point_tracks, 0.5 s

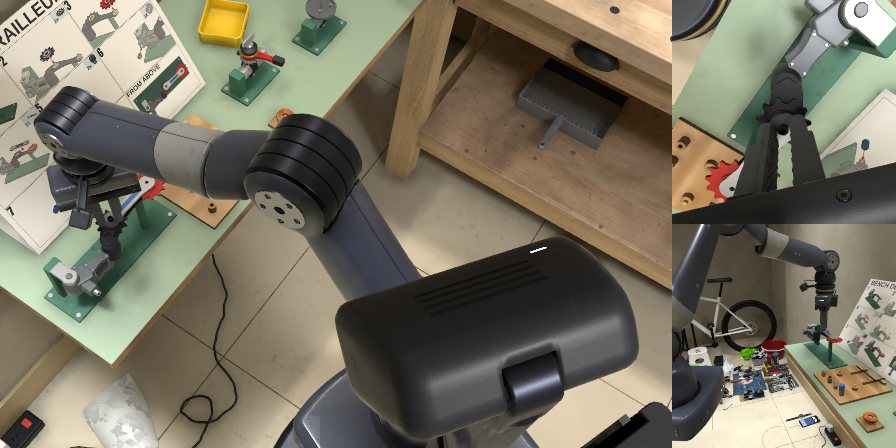R -330 -13 1161, -5 49 87, -94 27 -21, 13. Base. Camera 1147, 6 -49 -87
0: (89.8, 168.6, 1.056)
1: (118.8, 210.8, 1.164)
2: (95.9, 216.9, 1.157)
base: (0.000, 0.000, 0.000)

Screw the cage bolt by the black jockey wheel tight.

0: (89.6, 168.4, 1.056)
1: (114.3, 211.9, 1.163)
2: (100.4, 215.6, 1.159)
